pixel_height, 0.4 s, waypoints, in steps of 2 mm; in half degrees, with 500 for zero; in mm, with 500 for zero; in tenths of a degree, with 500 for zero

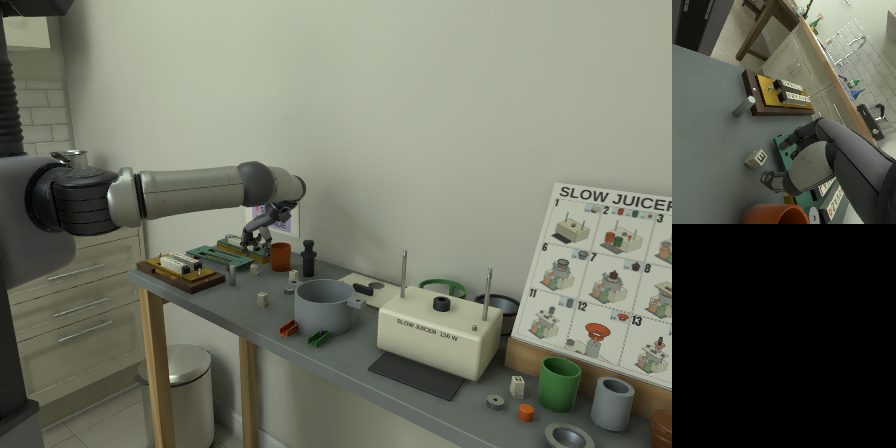R -204 429 1188, 0 100 0, -100 0 10, 21, tips 12 16 104, 13 63 105, 5 36 62, -8 34 56. Base. Camera 1331, 1 28 96, 100 -2 0

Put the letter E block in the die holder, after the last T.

R254261439500500500494t500504500i500495500m500501499r500500499 B500500500
